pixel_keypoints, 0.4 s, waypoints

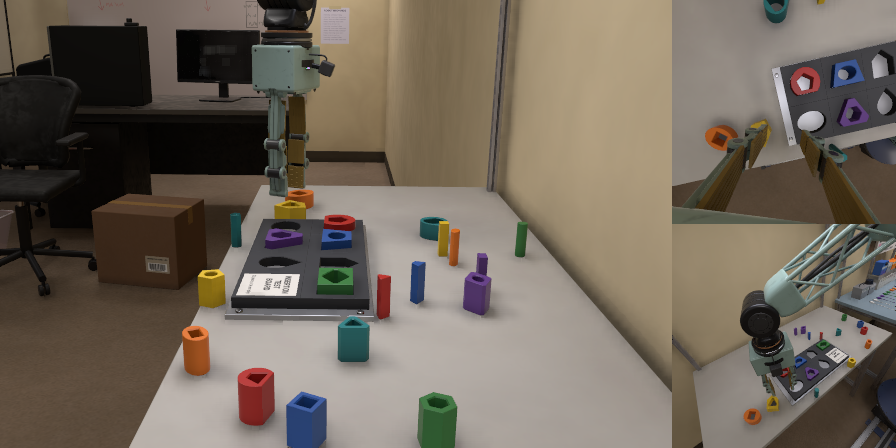R -89 -83 1250, -1 96 27, -36 25 -90, 66. Base. Camera 378, 1 -96 -29

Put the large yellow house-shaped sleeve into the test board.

R454345543468432540440444549 B500500500
